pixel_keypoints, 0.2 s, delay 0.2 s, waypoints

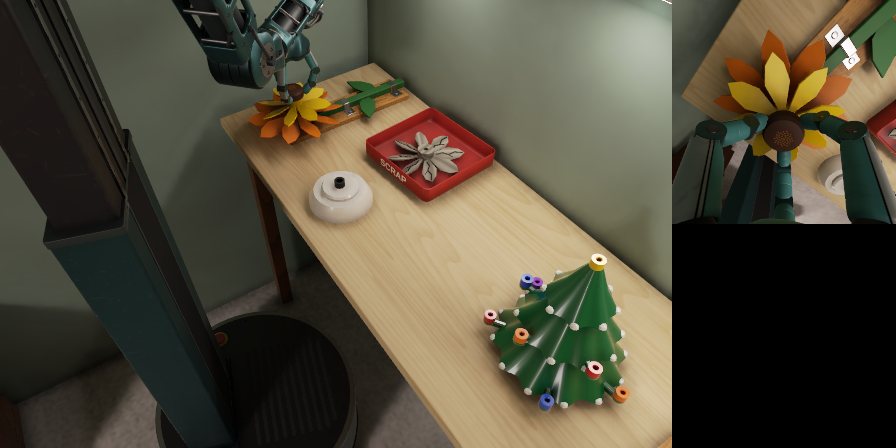R -100 -308 1233, 6 68 73, 71 49 -51, 42, tips 0 -30 151, 25 14 151, -26 15 152. Base. Camera 805, -6 -68 -73

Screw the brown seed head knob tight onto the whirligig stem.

R449228500455289503456309498t500499500i501500500m499500500 B500500500
